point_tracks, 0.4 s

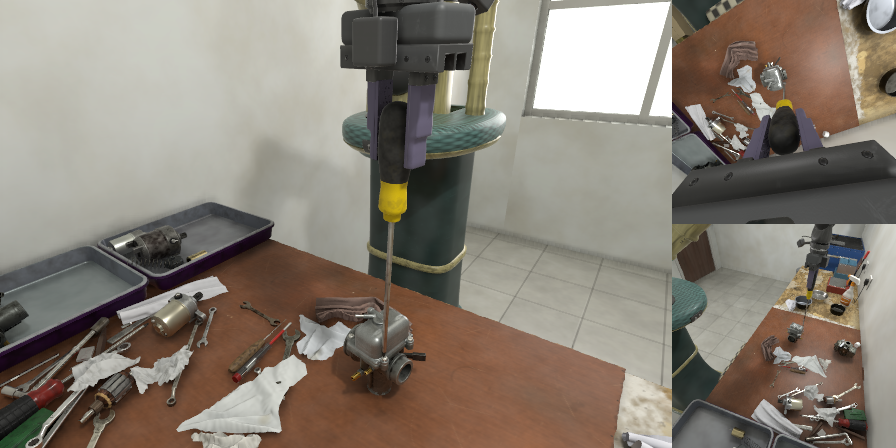R 59 -71 384, 2 91 41, 65 30 -69, 33. Camera 437, -3 -91 -41
0: (402.7, 8.0, 0.334)
1: (376.0, 144.7, 0.402)
2: (418.1, 154.4, 0.366)

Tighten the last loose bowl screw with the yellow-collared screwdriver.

0: (406.8, 7.7, 0.333)
1: (387.0, 144.6, 0.401)
2: (411.1, 154.9, 0.365)
